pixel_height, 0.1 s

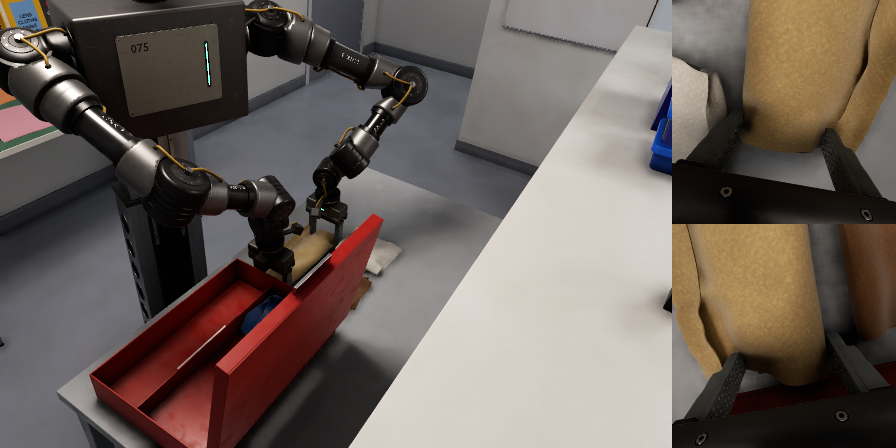R -99 924 968, 4 100 7, 83 1 -56, 79. L 30 924 1169, 0 100 0, -83 0 56, 74. Base. Camera 941, 4 60 80, 100 -7 0

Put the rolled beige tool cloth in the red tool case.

R273281015500500500500 L324235015 B500500500
